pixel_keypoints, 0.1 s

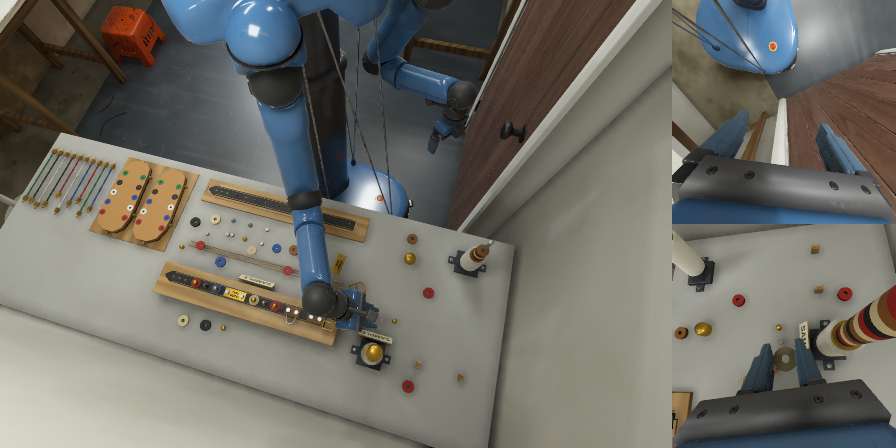R 95 249 1002, 60 36 72, -15 93 -34, 31. L 354 -273 1238, 4 35 94, 80 -57 18, 94. Base. Camera 1953, -4 -35 -94

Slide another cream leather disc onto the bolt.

R525606486551607486550632489 L615342500 B500500500
